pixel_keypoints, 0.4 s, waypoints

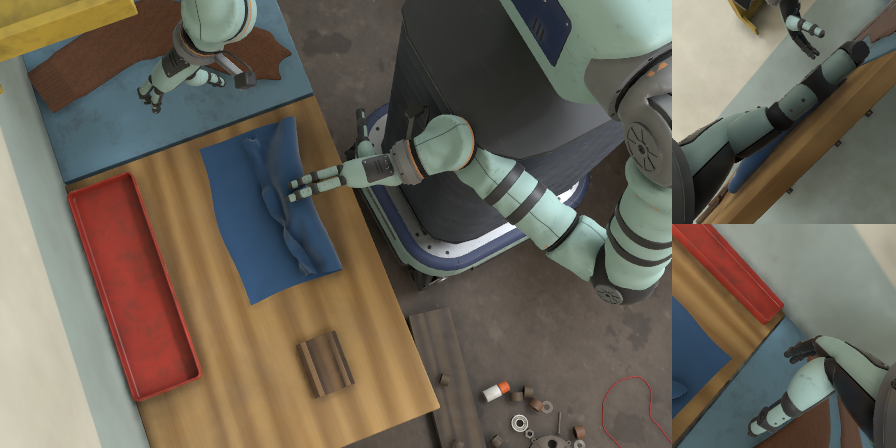R -213 -186 1163, 10 18 98, -94 33 3, 81, tips 13 -11 103, 18 89 104, 3 90 105. L -5 -51 1219, -52 34 78, 80 -14 59, 81, tips 102 -1 26, 22 -121 81, 4 -129 85. Base. Camera 1174, 0 -21 -98

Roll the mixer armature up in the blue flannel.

R326259500t500500500i500500500m500500500 L508418507491459506440471508t500501501m500500500 B500500500
